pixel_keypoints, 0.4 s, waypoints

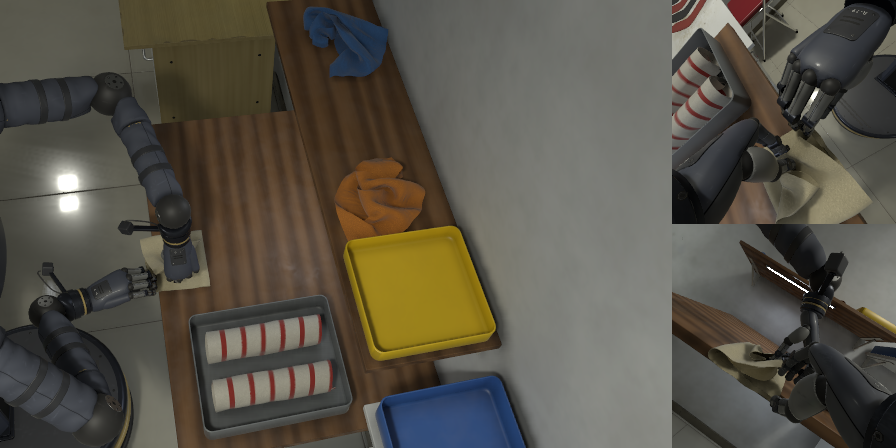R -450 138 1678, 47 11 88, 75 -57 -33, 31, tips 15 24 124, 21 70 125, 4 70 125, -13 70 122, -27 72 110. L -382 100 1703, -21 11 97, -15 -98 8, 0, tips 18 -42 125, 23 -54 127, 9 -53 128, -13 -47 122, -28 -49 109. Base. Camera 2424, 12 -53 -84

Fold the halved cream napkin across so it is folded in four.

R269584500299596500314578500t500500500i500499500m500499500r500498500l500500500 L338576502338568502339580503t502463479i496524489m496515492r500500500l500500500 B500500500
